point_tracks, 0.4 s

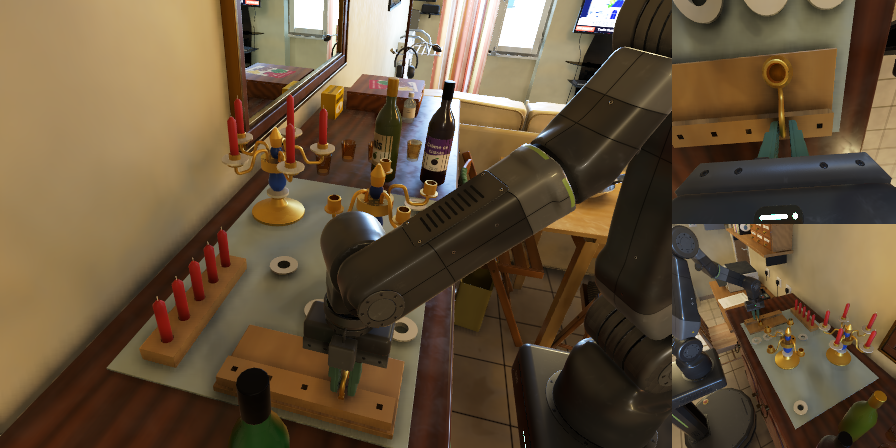R 12 224 593, -6 86 50, 97 17 -19, 14. Base. Camera 563, 4 -84 -54
0: (349.4, 318.3, 0.533)
1: (331.7, 379.0, 0.596)
2: (354.9, 384.9, 0.590)
base: (0.000, 0.000, 0.000)

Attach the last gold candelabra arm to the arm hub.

0: (349.4, 312.0, 0.527)
1: (336.2, 375.2, 0.589)
2: (350.0, 378.7, 0.585)
